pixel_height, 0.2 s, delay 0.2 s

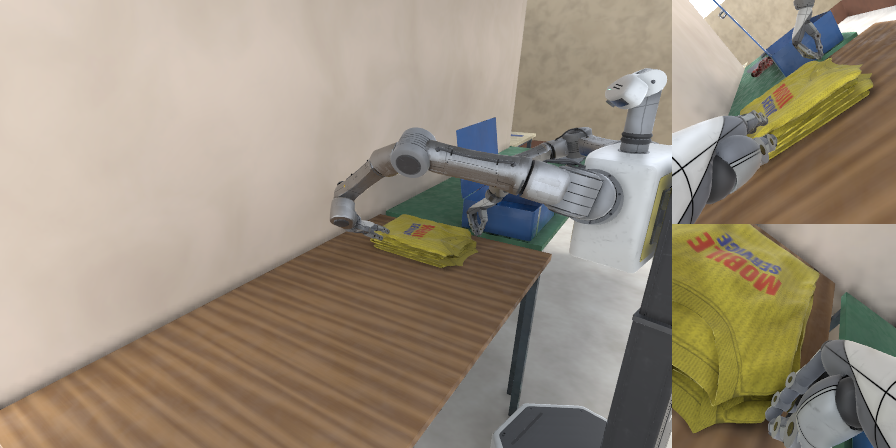R 559 684 1625, 13 98 -12, -69 18 70, 0, tips 18 47 133, 26 56 136, 6 54 135, -11 55 131. L 105 653 1400, 10 99 14, -58 17 -80, 39, tips 31 -105 101, 29 -155 104, 4 -166 110, -19 -157 106. Base. Camera 741, -1 36 93, 100 2 0

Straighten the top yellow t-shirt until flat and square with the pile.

R478232050500500500501t500501499i499498499m500500500 L369250087500500500499t500500500i500500500m500500500r500500499 B500500500
